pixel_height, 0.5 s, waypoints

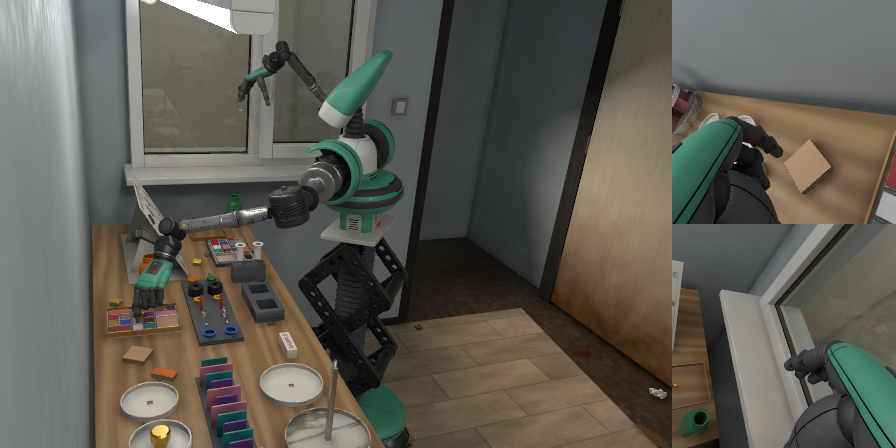R -279 411 2284, 0 100 0, -94 0 34, 96, tips 15 -12 123, 21 106 124, 4 106 125, -12 107 121, -28 104 102. L -427 826 1388, 3 100 -2, 30 1 95, 56, tips 15 2 125, 15 -95 125, 6 -44 74, -10 -40 66, -22 -39 59. Base. Camera 933, 3 36 93, 100 -9 0

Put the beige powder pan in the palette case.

R253100522t500500500r500500500l500500500 L138341044503487502501t500500500i500500500m500500499r500500499l500500500 B500500500
